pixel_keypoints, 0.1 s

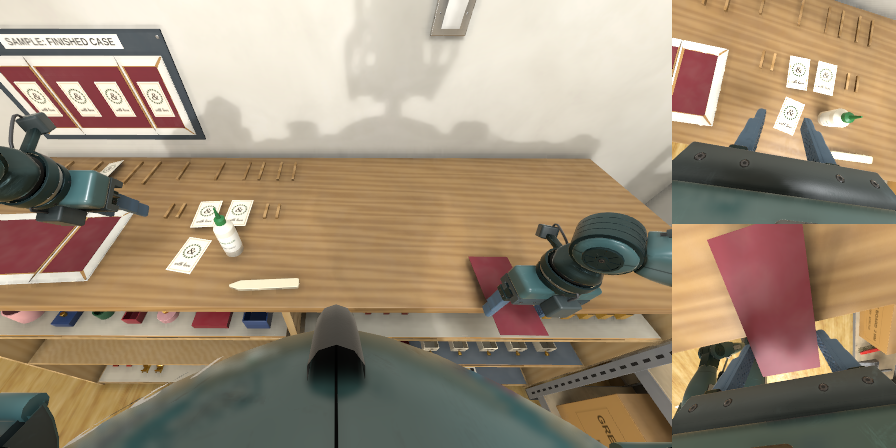R 336 161 469, -1 66 75, 100 2 0, 86. L -375 -25 442, -1 20 98, 100 0 1, 50. Base. Head 0 48. Camera 486, 0 -67 -74

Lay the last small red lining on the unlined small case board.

R740556408661610426718612426 L213442500 B500500500 E500500
